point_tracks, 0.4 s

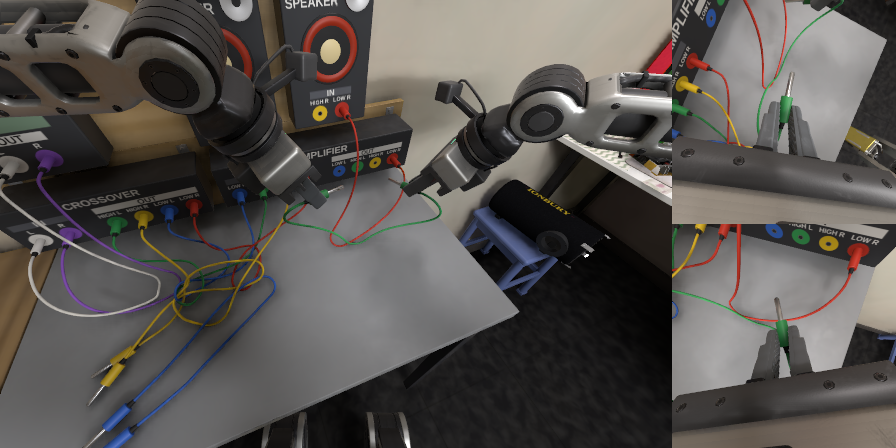R 138 -67 458, -41 29 87, 64 -59 50, 12. L -32 -41 363, 40 39 83, 54 64 -55, 12. Base. Head 0 49. Camera 1244, 0 -66 -75
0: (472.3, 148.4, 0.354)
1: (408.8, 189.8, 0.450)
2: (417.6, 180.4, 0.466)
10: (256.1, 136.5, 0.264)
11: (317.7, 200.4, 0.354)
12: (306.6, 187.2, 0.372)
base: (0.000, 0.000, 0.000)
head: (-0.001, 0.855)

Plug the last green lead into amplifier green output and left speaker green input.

0: (403.8, 156.3, 0.409)
1: (371.6, 181.7, 0.523)
2: (380.4, 179.2, 0.528)
10: (237.3, 115.4, 0.248)
11: (291.4, 173.4, 0.359)
12: (279.1, 169.5, 0.364)
